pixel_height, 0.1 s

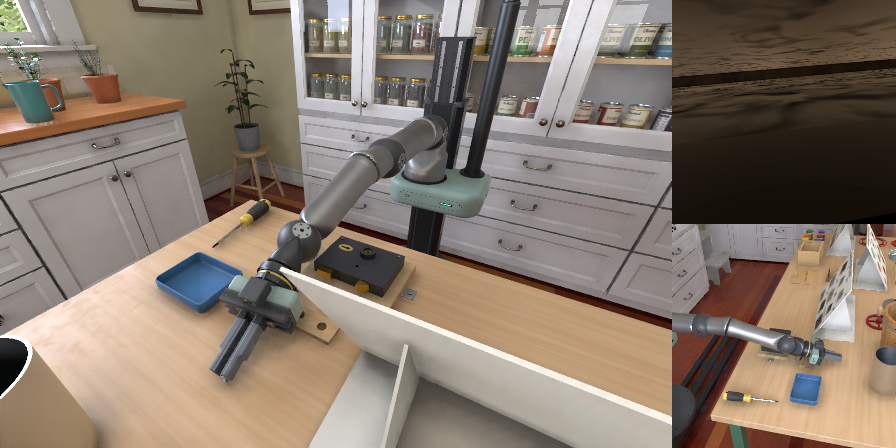R -151 371 251, -37 28 -89, 92 0 -38, 8. Base. Camera 397, -1 52 85, 100 1 0

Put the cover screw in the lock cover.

R224363031500500500492 B500500500
